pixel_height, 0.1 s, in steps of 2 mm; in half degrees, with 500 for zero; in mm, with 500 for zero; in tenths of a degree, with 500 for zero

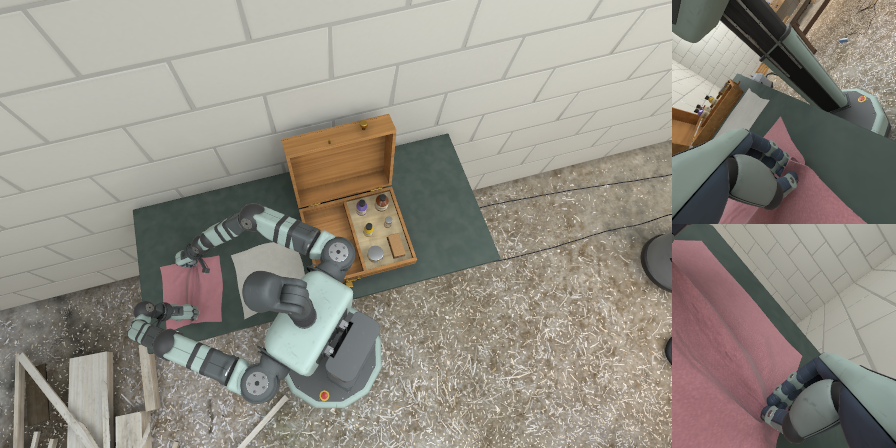R -601 1631 444, -2 100 0, -99 -2 -16, 0, tips 14 24 103, 17 36 103, 5 34 103, -10 38 102. L -571 1632 239, 1 100 0, -99 1 -16, 0, tips 13 -38 100, 17 -50 104, 3 -50 104, -10 -47 102. Base. Camera 2484, -1 94 35, 100 1 0

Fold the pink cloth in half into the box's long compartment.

R188264429500500500500t500511497i500493497m499500500r500500501 L189316428500500500500t501497500i500509498m500503499r500501500 B500500500
